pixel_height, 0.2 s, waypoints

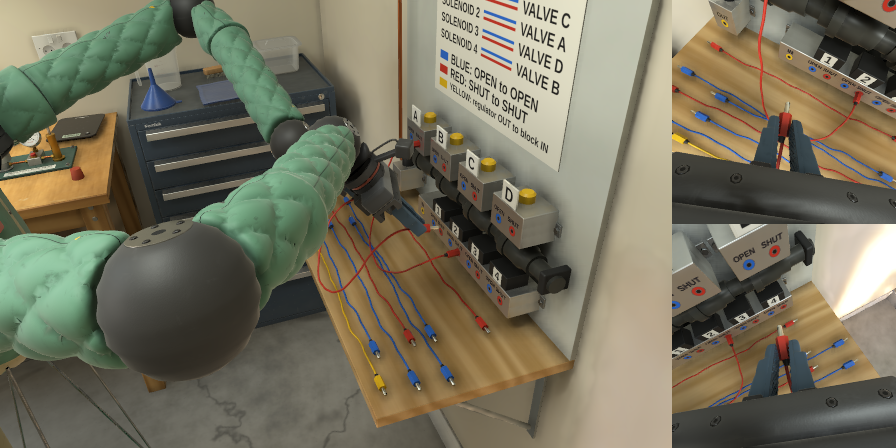R 104 519 790, 64 77 -1, 0 -1 -100, 13. L 3 580 1016, 54 76 36, 55 1 -84, 13. Base. Camera 757, -4 54 84, 100 7 0

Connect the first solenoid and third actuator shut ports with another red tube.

R420209249501482500487 L370205158499518500487 B500501500
